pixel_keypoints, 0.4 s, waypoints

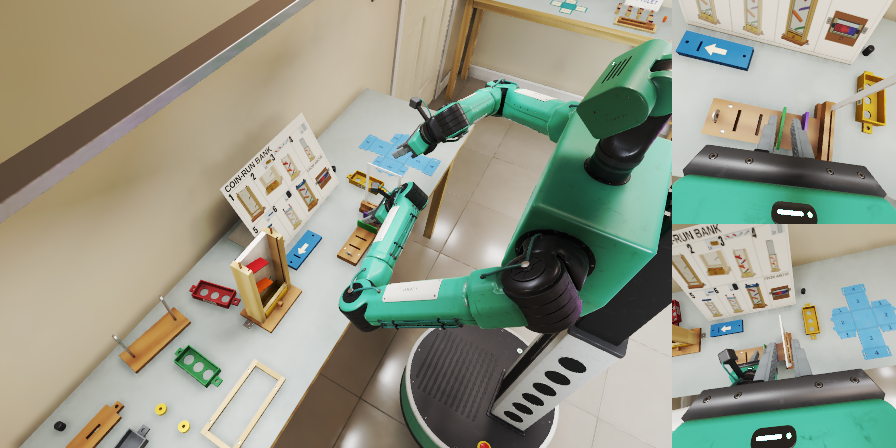R 187 -215 1257, -53 24 82, 53 -66 53, 22. L 107 -22 1388, -53 26 81, 49 -69 54, 21. Base. Camera 1936, -1 -63 -78

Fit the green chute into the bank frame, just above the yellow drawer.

R590366500 L552485527531497522529503530 B500500500
